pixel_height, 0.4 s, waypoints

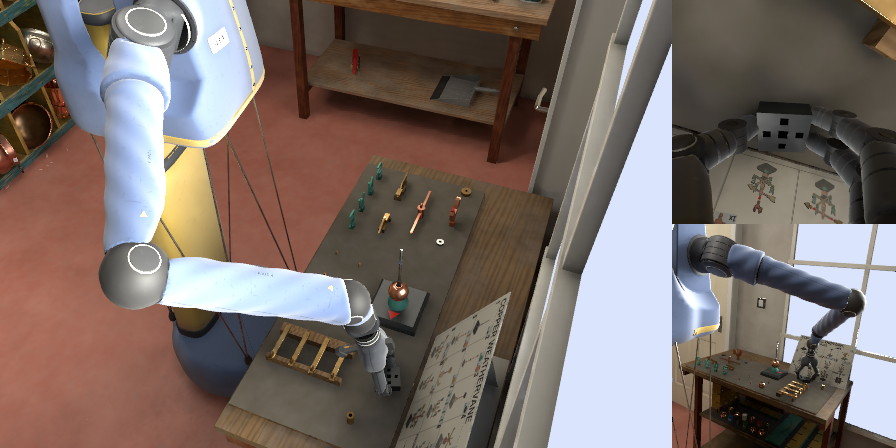R 84 1377 820, 25 97 3, 1 -3 100, 49, tips 0 -37 176, 15 35 178, -15 35 178. Base. Camera 1413, -2 72 70, 100 3 0

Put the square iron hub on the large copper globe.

R385363086500500500485t500514497i500486497m500489498 B500500500
